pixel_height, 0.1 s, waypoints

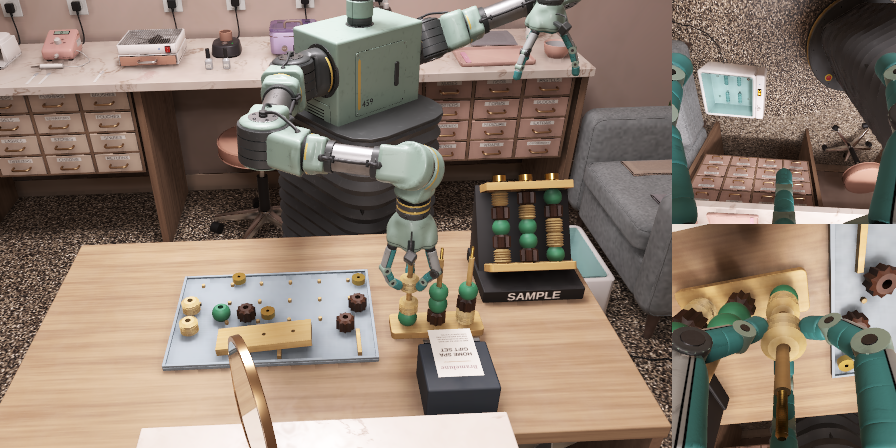R 123 736 940, 0 100 0, -79 0 61, 28, tips 0 -23 146, 19 11 146, -19 10 146. L 476 519 1476, 0 100 0, -78 0 -62, 142, tips 0 82 147, 71 -41 147, -71 -41 147. Base. Camera 859, -1 54 84, 100 2 0

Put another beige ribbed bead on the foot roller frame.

R408285107499501500486t500514494i481490490m518488490 L539066339500500500500 B500500501
